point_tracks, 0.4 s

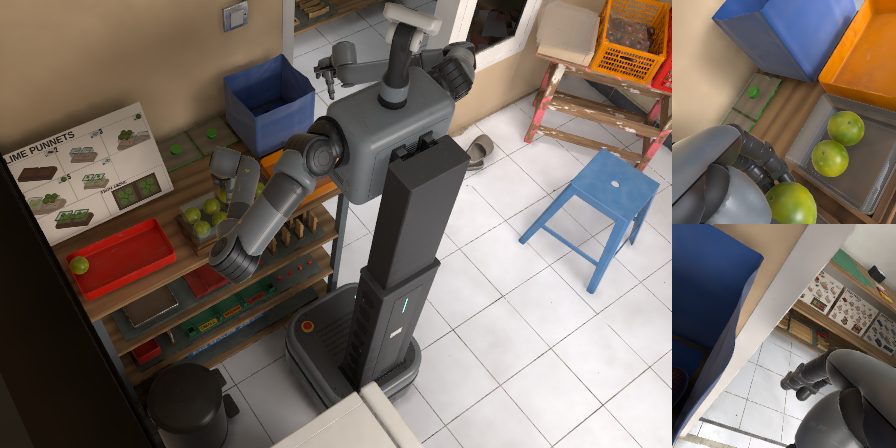R -32 -471 2259, -5 64 77, -32 -74 59, 96, tips 17 -13 122, 29 104 124, 6 107 125, -13 40 67. L -316 -90 1948, -9 74 67, 23 67 -71, 40, tips 17 -17 123, 26 -75 125, 6 -74 125, -14 -43 56. Base. Camera 1726, 7 -57 -82
0: (326.7, 54.5, 2.167)
1: (330.9, 94.7, 2.225)
2: (320.2, 73.6, 2.294)
3: (0.017, -0.013, 0.122)
4: (0.029, 0.104, 0.124)
5: (0.006, 0.107, 0.125)
6: (-0.013, 0.040, 0.067)
10: (225.8, 159.1, 1.868)
11: (227.8, 198.7, 1.927)
12: (225.4, 185.5, 1.969)
13: (0.017, -0.017, 0.123)
14: (0.026, -0.075, 0.125)
15: (0.006, -0.074, 0.125)
16: (-0.014, -0.043, 0.056)
base: (0.000, 0.000, 0.000)

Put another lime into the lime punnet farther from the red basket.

3: (0.017, -0.012, 0.122)
4: (0.029, 0.106, 0.124)
5: (0.006, 0.106, 0.125)
10: (245.9, 157.6, 1.913)
11: (243.9, 195.3, 1.973)
12: (246.5, 186.0, 2.008)
13: (0.018, -0.030, 0.122)
14: (0.026, -0.069, 0.124)
15: (0.006, -0.067, 0.123)
16: (-0.013, -0.043, 0.056)
